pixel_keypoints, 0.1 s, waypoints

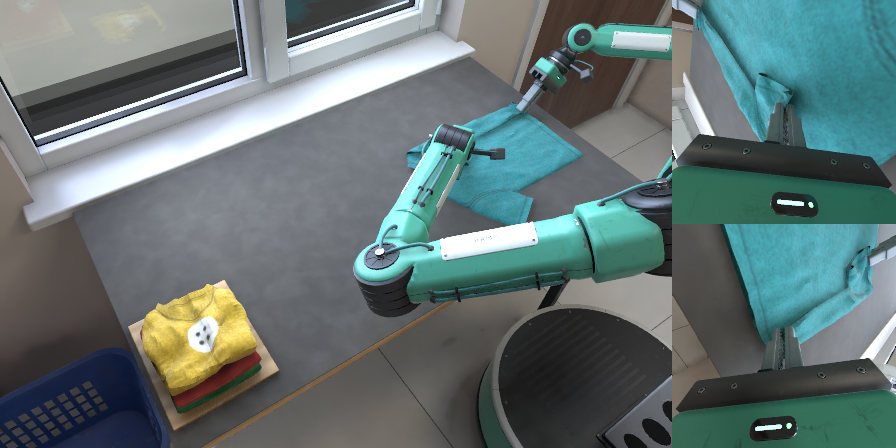R 492 -307 1424, -57 76 32, -61 -12 -78, 4. L 295 -157 1296, 28 2 96, -31 95 7, 3. Base. Camera 921, 2 -64 -77

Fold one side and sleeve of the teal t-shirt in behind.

R718270502688329502684324497 L618396499621409499624399499 B500499500
